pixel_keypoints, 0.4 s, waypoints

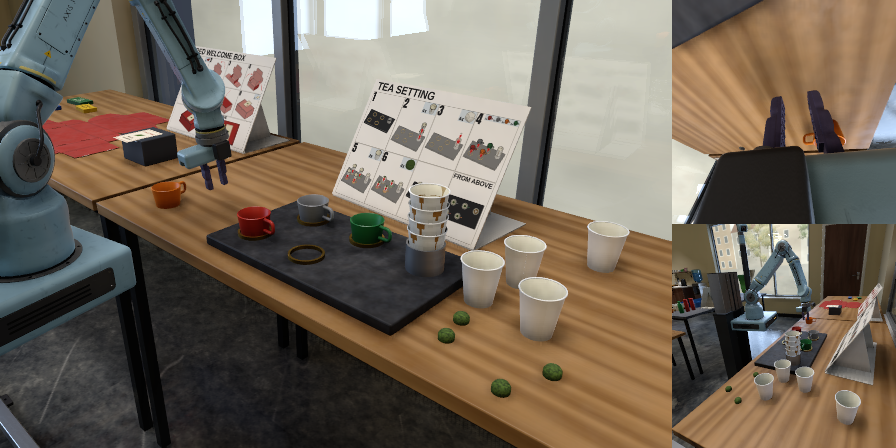R -251 -97 1275, 10 88 47, -76 37 -53, 24. Base. Camera 505, -1 -91 -41

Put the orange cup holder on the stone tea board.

R314350545335420546318430543
